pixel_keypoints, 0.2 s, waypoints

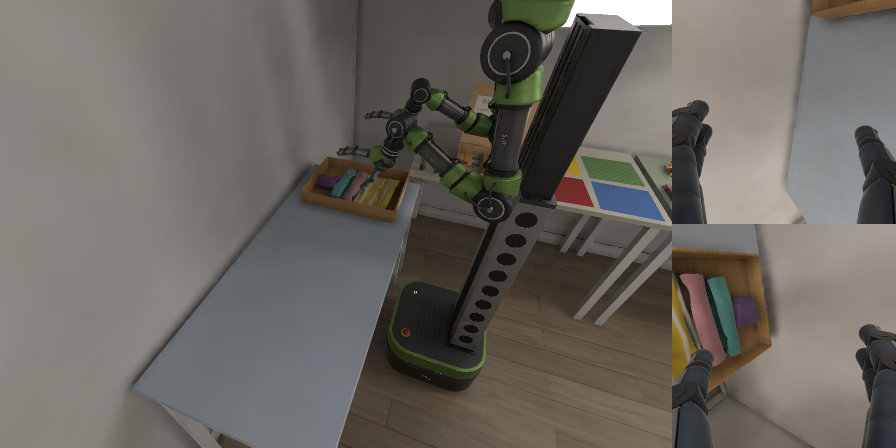R 173 -387 1345, -78 21 59, -51 -76 -41, 126, tips 0 -75 146, 12 74 147, -12 74 147. L 59 -191 1125, -77 21 59, 52 75 40, 126, tips 0 75 145, 12 -74 147, -12 -74 147. Base. Camera 1760, 0 -75 -66

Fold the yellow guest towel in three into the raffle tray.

R564347478545387480530339478t500500500i500500499m500500499 L542407472522449473501396471t500500500i500500500m500500500 B500500500
